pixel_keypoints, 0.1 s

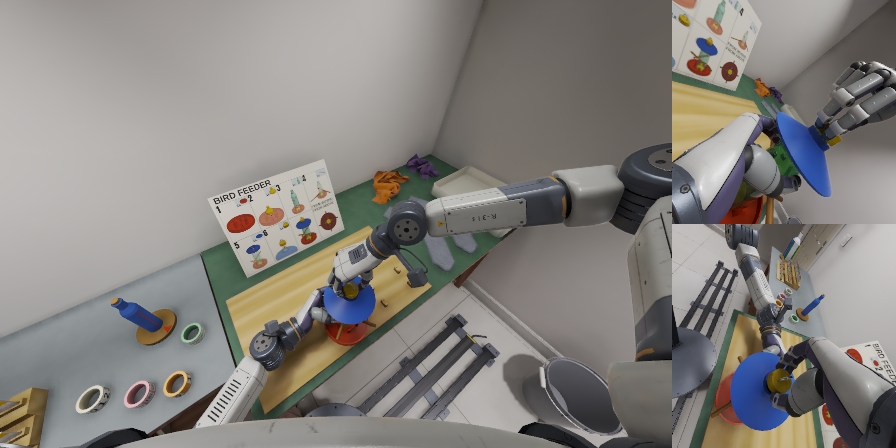R 35 155 539, 0 68 73, -98 14 -13, 31, tips 14 22 124, 24 68 126, 7 68 125, -10 43 56, -22 41 51. L 30 210 600, 100 -2 2, 3 73 -68, 54, tips 15 -11 124, 24 -80 125, 6 -80 125, -10 -43 56, -22 -42 51. Base. Head -1 47. Camera 732, 0 -68 -73

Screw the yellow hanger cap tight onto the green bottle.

R516553500525589506502599495t500496500i500504500m500504500r500499500l501500500 L466617499511632508509600491t501485499i499506499m499508498r500500500l500500500 B500500500 E501500
